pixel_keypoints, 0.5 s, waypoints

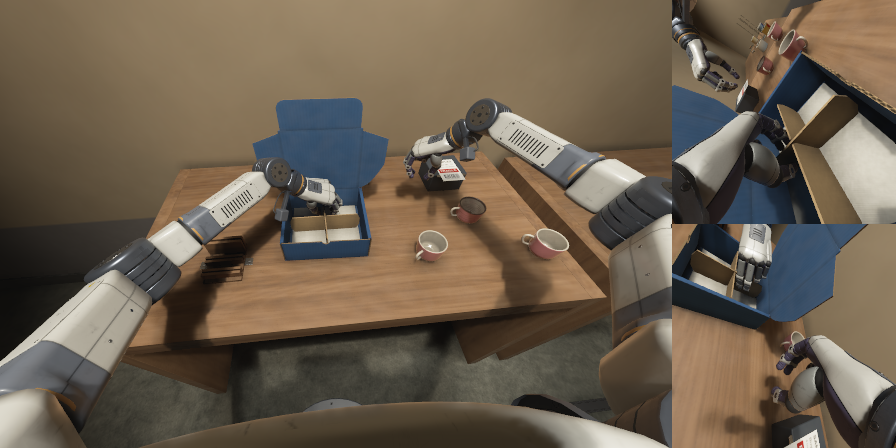R 246 -147 723, 6 55 83, -91 -32 28, 26, tips 15 26 124, 23 67 125, 6 67 125, -10 40 67, -21 39 59. L -33 -39 745, 7 40 92, -100 9 3, 26, tips 15 -27 125, 24 -67 125, 7 -68 125, -10 -40 66, -21 -39 60. Base. Camera 1378, 0 -65 -76

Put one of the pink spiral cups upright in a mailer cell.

R587361556584408561567406549t500500500i500500500m500501500r500500501l499500500 L483449500479480501497478500t500500500i500500500m500500500r500500499l501500499 B500500500
